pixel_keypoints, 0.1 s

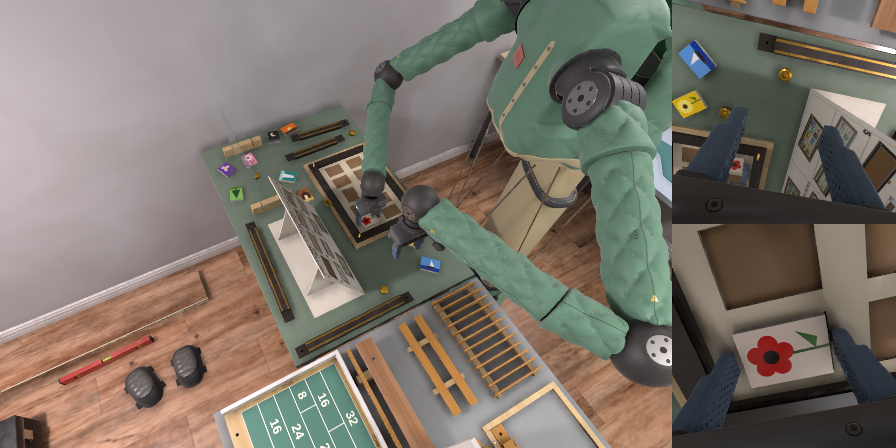R 125 -21 1512, 0 56 83, 88 -39 26, 74. L 194 69 1081, 0 56 83, -90 37 -25, 58. Base. Camera 1267, 1 -56 -83

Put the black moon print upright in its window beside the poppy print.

R534461497520497496543481499 L576500500 B500500500
